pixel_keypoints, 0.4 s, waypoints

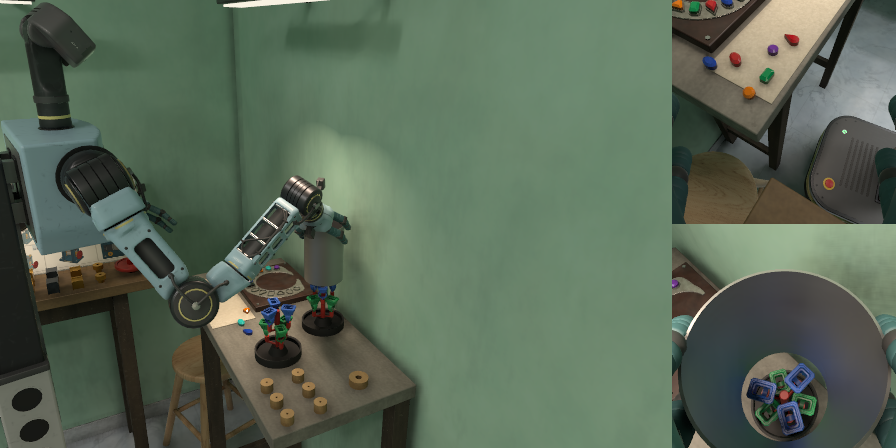R -30 17 1266, 19 35 92, 96 12 -25, 95, tips 19 -55 132, 19 56 132, -19 55 133, -19 -54 133. L -560 22 1555, 66 72 -19, -51 25 -82, 112, tips 19 66 131, 19 -66 131, -19 -66 131, -19 66 131. Base. Camera 741, 2 -93 -36

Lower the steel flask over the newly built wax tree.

R475530527469549523505557525t499528501i502453498m502458498r502540498 L296468500301518500335501500 B500500500
